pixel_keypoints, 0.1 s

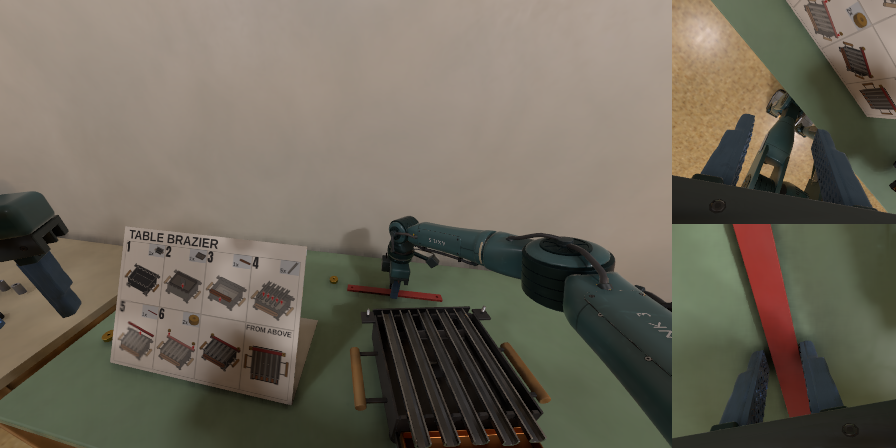R 172 197 670, -1 88 48, -15 47 -87, 28. L -324 94 235, 0 88 48, 89 -22 40, 50. Base. Camera 507, 0 -88 -48

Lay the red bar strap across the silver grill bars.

R562548500556593483557600518 B500500500
